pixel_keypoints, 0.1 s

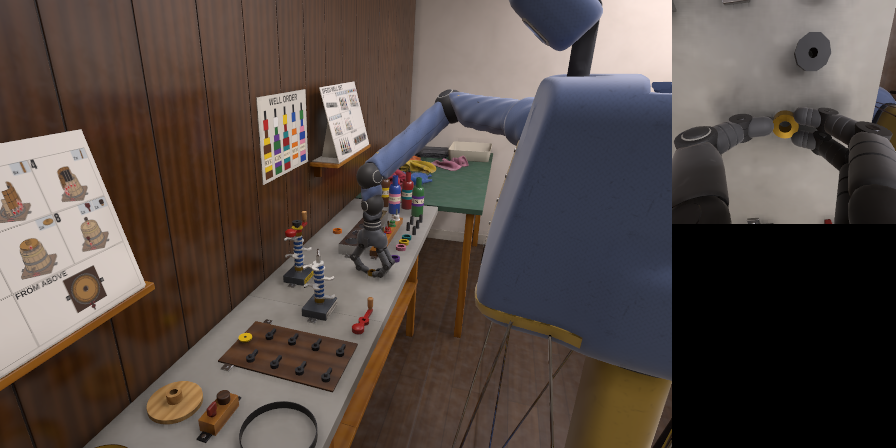R 129 179 1555, 2 94 35, 86 16 -48, 21, tips 0 -24 158, 15 20 160, -15 20 160. Base. Camera 736, -1 -93 -36

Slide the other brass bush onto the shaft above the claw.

R535525499531569497538572501t500502499i500498499m500498499
